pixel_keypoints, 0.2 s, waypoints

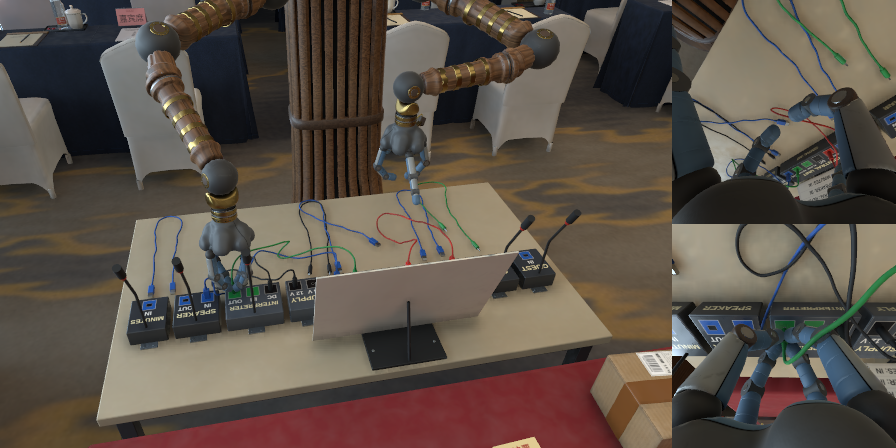R -259 150 1282, 2 91 41, 83 22 -52, 5, tips 0 -12 177, 13 0 177, 1 12 177, -12 -2 176. L 191 -135 1521, 0 80 60, 98 -11 16, 24, tips 0 22 163, 146 0 157, 0 -22 163, -146 0 157. Base. Camera 965, 0 -80 -60

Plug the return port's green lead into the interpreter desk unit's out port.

R392530505395592504400594507t500525481i463500470m499464471r535502471 L566377500571430501555432500t500500500i500500500m500500500r500500500 B500500500
